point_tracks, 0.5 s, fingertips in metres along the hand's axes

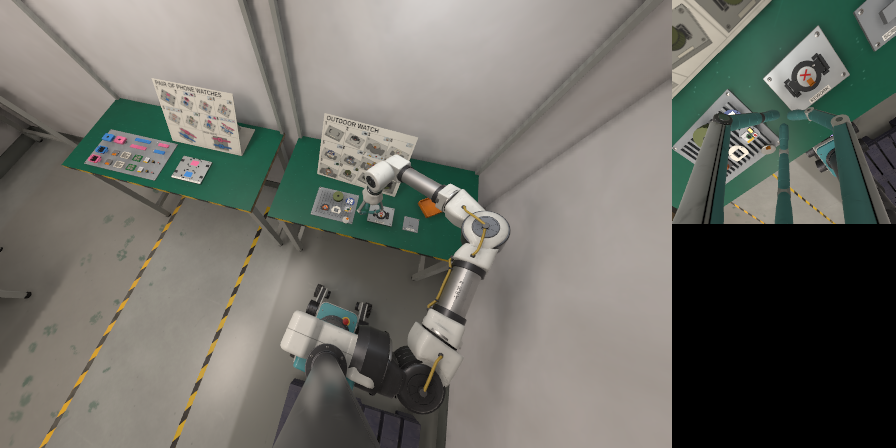R 147 -61 1041, 0 35 94, 7 93 -35, 14, tips 0 -14 199, 11 6 198, -12 7 198. Camera 1763, 0 -36 -93
0: (370.3, 198.1, 0.929)
1: (366.1, 206.6, 1.047)
2: (367.0, 213.2, 1.035)
3 thumb: (0.000, -0.014, 0.199)
4 index: (0.011, 0.006, 0.198)
5 middle: (-0.012, 0.007, 0.198)

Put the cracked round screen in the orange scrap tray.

0: (386.7, 202.2, 0.938)
1: (379.9, 210.0, 1.057)
2: (382.6, 217.1, 1.044)
3 thumb: (0.000, -0.015, 0.200)
4 index: (0.014, 0.007, 0.199)
5 middle: (-0.014, 0.008, 0.199)
